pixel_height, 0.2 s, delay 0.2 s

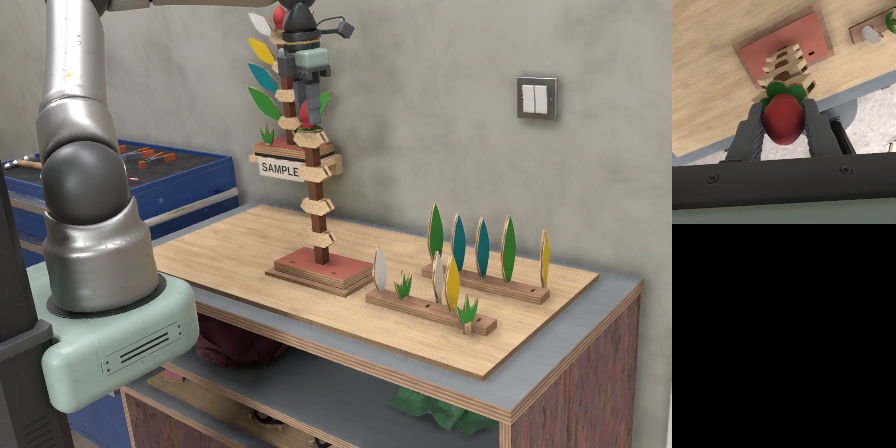R -71 267 1350, 0 100 0, 50 0 -87, 33. Base. Camera 593, -3 33 94, 100 8 0

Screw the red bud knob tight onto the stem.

R308115327500500500513 B500500500
